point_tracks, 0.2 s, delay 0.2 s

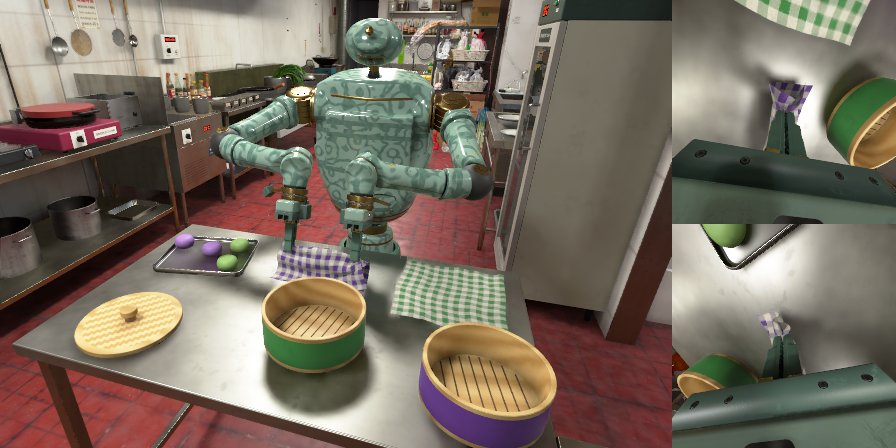R -121 58 1034, -11 99 13, 29 -10 95, 2. L 47 80 989, -10 99 14, -29 11 -95, 2. Base. Camera 554, 1 -91 -42
0: (292.7, 199.2, 1.018)
1: (286.6, 245.9, 1.024)
2: (290.1, 244.6, 1.045)
10: (359.2, 207.2, 0.972)
11: (353.0, 256.1, 0.978)
12: (355.1, 254.5, 0.999)
base: (0.000, 0.000, 0.000)

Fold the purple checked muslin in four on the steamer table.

0: (301.2, 203.6, 1.081)
1: (293.1, 247.6, 1.072)
2: (296.6, 247.3, 1.096)
10: (364.4, 211.7, 1.035)
11: (357.2, 257.8, 1.027)
12: (359.1, 257.2, 1.048)
